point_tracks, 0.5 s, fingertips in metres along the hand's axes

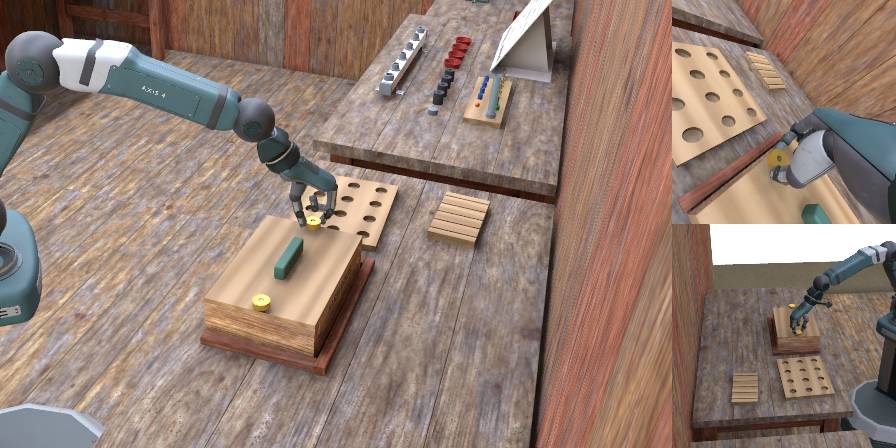R -42 -10 1414, -6 84 54, 100 2 7, 12, tips 10 27 124, 20 64 125, 6 44 70. Base. Camera 858, 6 -84 -54
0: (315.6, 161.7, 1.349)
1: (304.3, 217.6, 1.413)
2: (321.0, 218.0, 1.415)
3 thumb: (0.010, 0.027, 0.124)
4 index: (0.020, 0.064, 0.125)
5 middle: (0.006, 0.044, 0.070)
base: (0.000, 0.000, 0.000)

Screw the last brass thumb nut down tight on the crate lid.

0: (315.4, 161.6, 1.349)
1: (301.7, 217.5, 1.412)
2: (323.1, 218.0, 1.415)
3 thumb: (0.016, 0.021, 0.124)
4 index: (0.015, 0.070, 0.126)
5 middle: (0.006, 0.044, 0.069)
